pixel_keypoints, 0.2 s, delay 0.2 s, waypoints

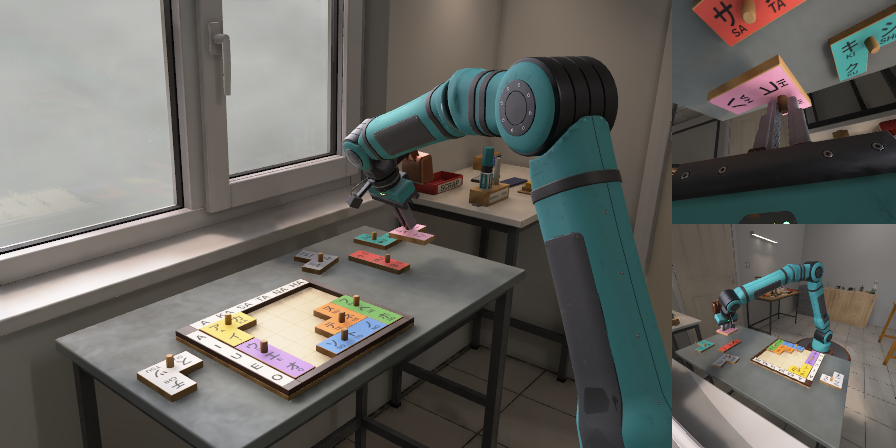R 161 -6 1441, 43 70 57, -60 -25 76, 11. Camera 534, 1 -95 -31

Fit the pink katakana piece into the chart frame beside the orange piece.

R550438480569497492562494485
